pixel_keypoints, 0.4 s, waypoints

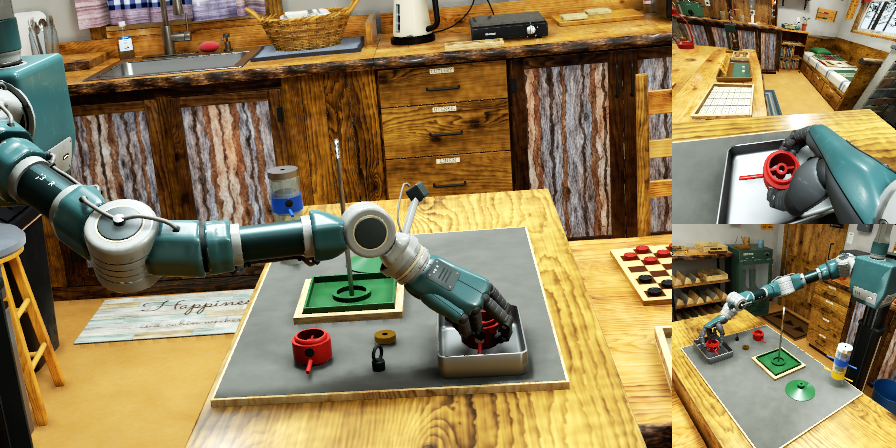R 202 143 1473, 35 69 63, 81 11 -58, 49, tips 15 15 124, 24 78 125, 6 79 125, -10 42 56, -22 42 51. Base. Camera 644, -10 -95 -30

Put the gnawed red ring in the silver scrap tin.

R618579503626659499659668505t501517497i499492499m500490498r501499501l500500500 B500500500
